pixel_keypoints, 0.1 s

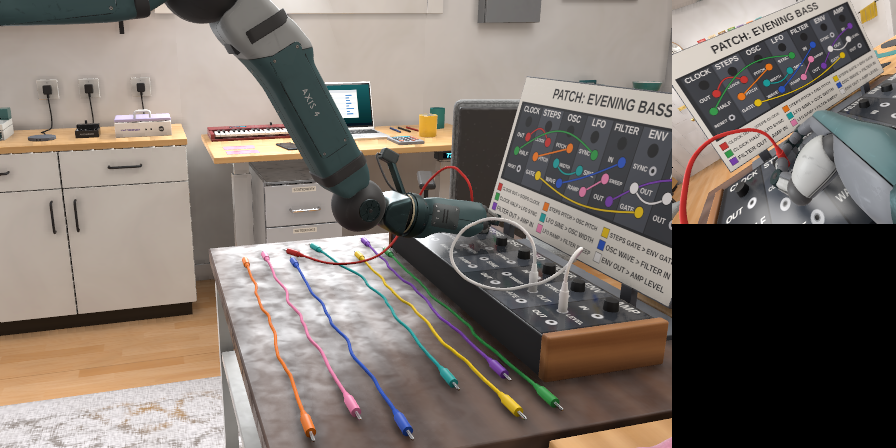R 222 -4 1070, 42 12 90, 89 12 -43, 0, tips 18 36 106, 19 55 109, 7 46 62. Camera 1188, -1 -96 -28

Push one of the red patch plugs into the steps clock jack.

R616480498628494499642497497t502519488i504482486m500500499
